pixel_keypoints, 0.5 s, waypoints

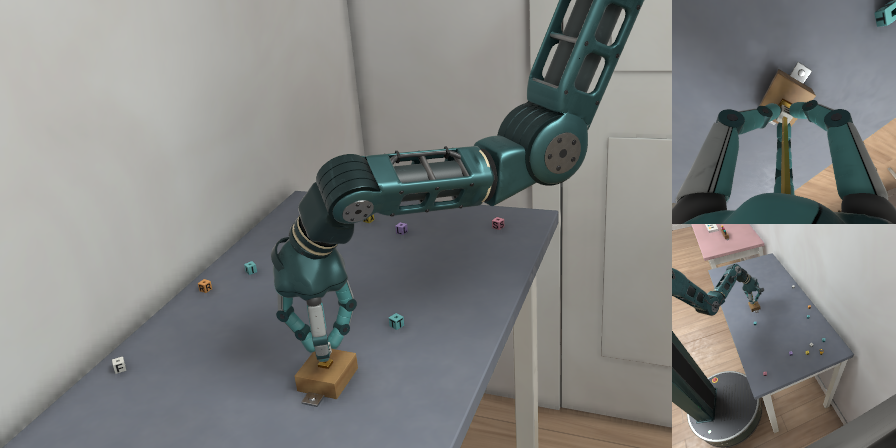R -19 160 1025, 13 89 43, 90 8 -43, 15, tips 0 -14 152, 15 8 152, -14 8 152. Camera 644, -12 -89 -43

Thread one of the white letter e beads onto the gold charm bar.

R472560500471673501498679499t500497500i503501500m497501500
